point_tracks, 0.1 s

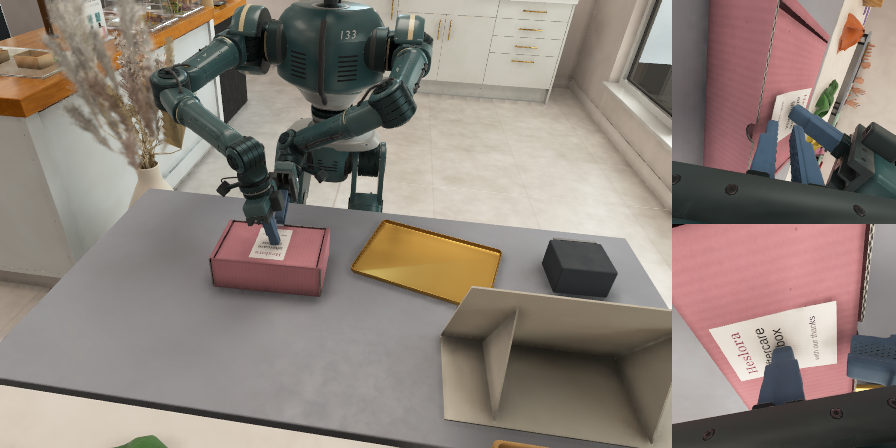R -139 33 1065, 21 83 52, 11 -55 83, 0. L -131 -17 1114, -11 89 -44, -3 -44 -90, 14. Base. Camera 720, 3 -83 -56
0: (257.6, 191.8, 1.002)
1: (272.4, 240.3, 1.056)
2: (274.4, 235.2, 1.073)
10: (287.1, 172.8, 1.167)
11: (278.5, 212.5, 1.099)
12: (280.4, 219.2, 1.130)
base: (0.000, 0.000, 0.000)

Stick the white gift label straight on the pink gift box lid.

0: (258.0, 191.0, 1.004)
1: (272.7, 239.4, 1.058)
2: (274.7, 234.3, 1.075)
10: (299.8, 163.4, 1.167)
11: (291.5, 200.6, 1.091)
12: (293.9, 211.1, 1.137)
